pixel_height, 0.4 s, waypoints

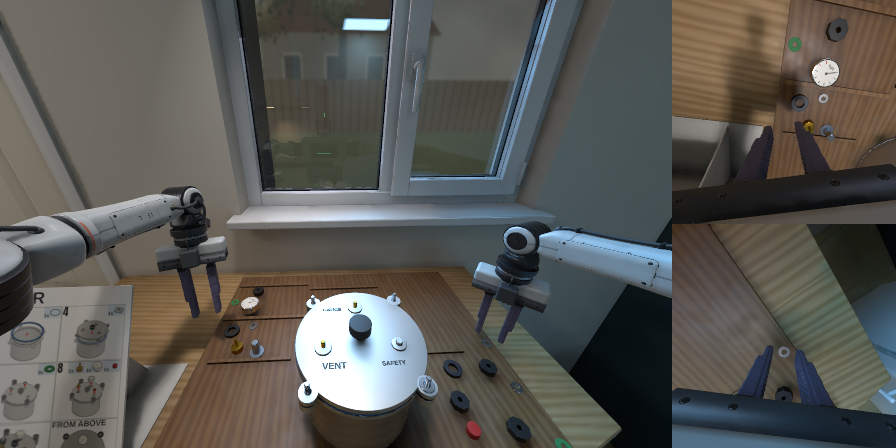R 380 465 396, 0 100 0, 76 0 -64, 36. L -309 403 407, 7 98 -19, 94 0 34, 36. Base. Camera 514, 0 41 91, 100 0 0

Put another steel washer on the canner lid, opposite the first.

R487340020500501500500 L206308110 B500500500
